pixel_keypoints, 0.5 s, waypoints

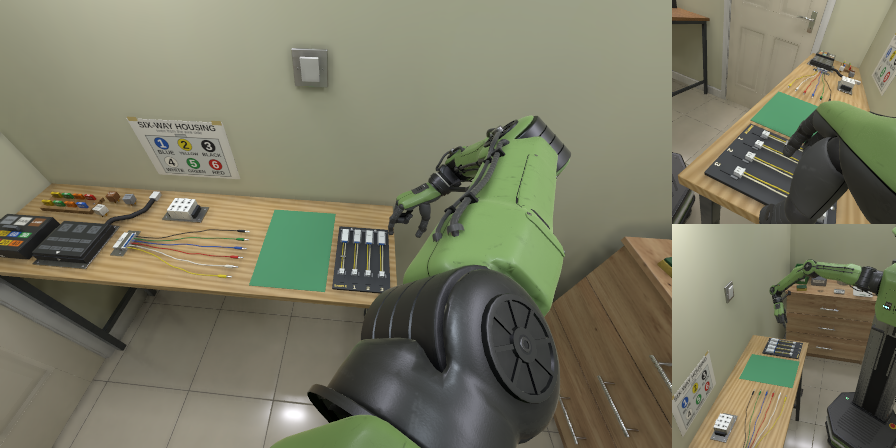R 187 21 763, -12 88 46, -99 -10 -8, 40, tips 15 9 124, 15 84 126, 6 44 74, -10 40 66. Head -55 48. Camera 1503, 0 -67 -74

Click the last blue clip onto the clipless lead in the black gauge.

done
